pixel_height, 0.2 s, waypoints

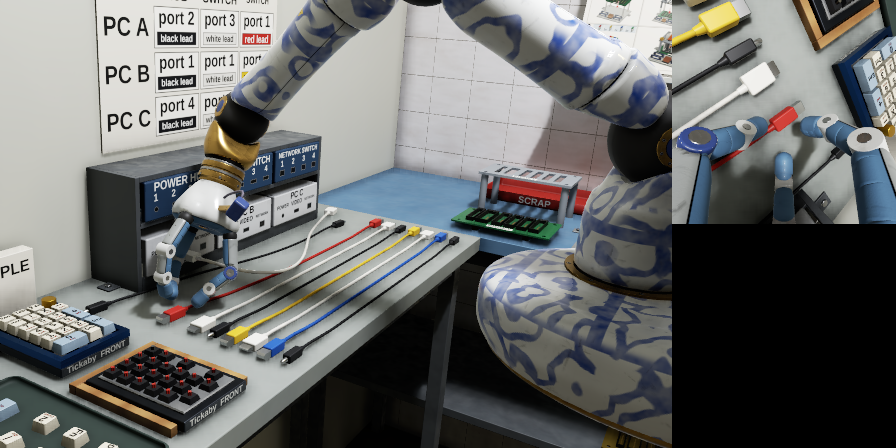R -184 354 817, -25 86 -45, -97 -25 6, 35, tips 0 -25 146, 22 13 146, -22 13 147. Base. Camera 383, 2 29 96, 100 -6 0

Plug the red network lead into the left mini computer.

R179291033521500488499t500500500i500500500m500500500 B500500500
